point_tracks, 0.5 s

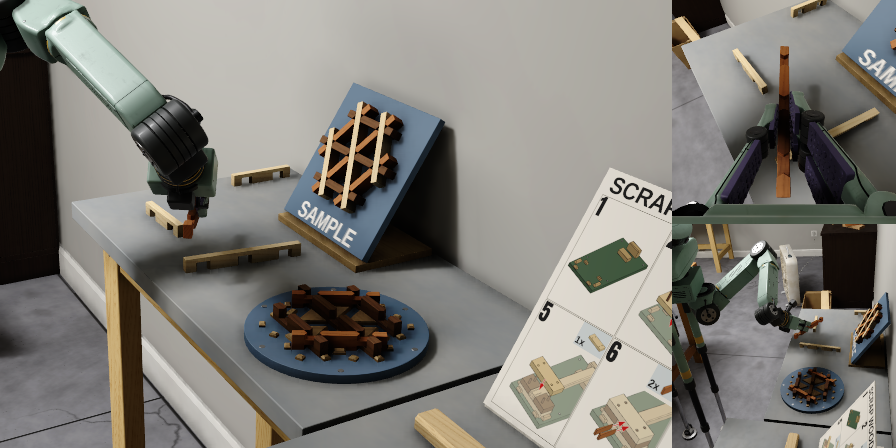R -202 -36 1410, -2 27 96, 100 5 1, 11. Base. Camera 609, 4 -93 -38
0: (182.3, 170.7, 1.294)
1: (182.2, 197.3, 1.410)
2: (203.8, 198.3, 1.410)
base: (0.000, 0.000, 0.000)

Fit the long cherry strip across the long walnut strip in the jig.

0: (188.5, 181.6, 1.252)
1: (217.2, 210.2, 1.365)
2: (230.2, 212.9, 1.359)
